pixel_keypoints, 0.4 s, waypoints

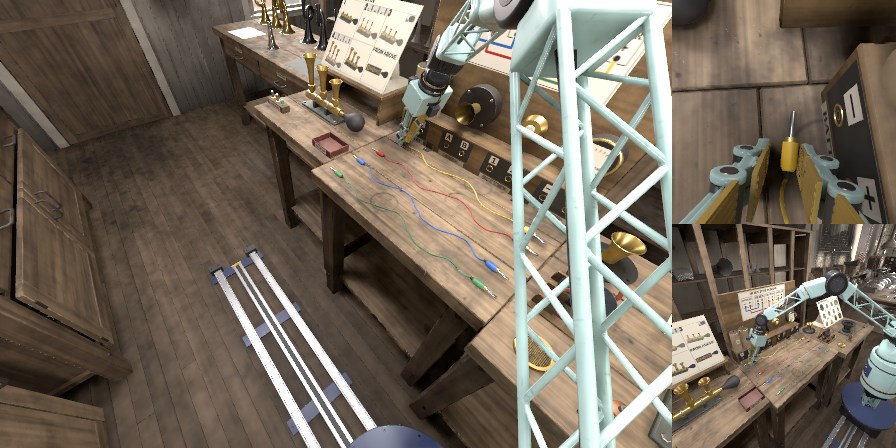R 270 -336 1064, -11 38 92, 91 -34 25, 30. Camera 603, 0 -66 -75

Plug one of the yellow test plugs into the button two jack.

R579336501565372504570370497
